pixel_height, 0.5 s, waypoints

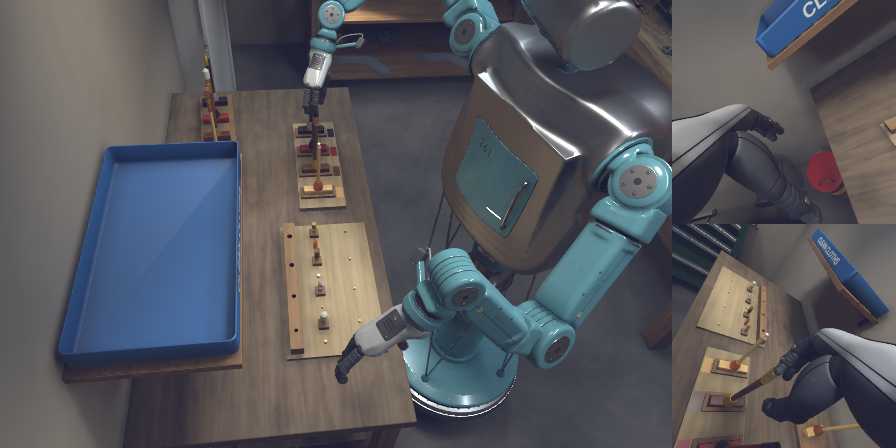R -16 867 1115, -1 100 -1, -41 -1 -91, 34, tips 15 21 124, 23 68 124, 7 72 125. L 94 812 380, 0 100 0, 91 0 43, 96, tips 15 12 123, 21 -106 124, 4 -106 125. Base. Camera 1104, 3 77 63, 100 -4 0

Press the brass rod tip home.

R317110217501500499504t500500501i501508502m500501500 L371357293500500500500 B501501500
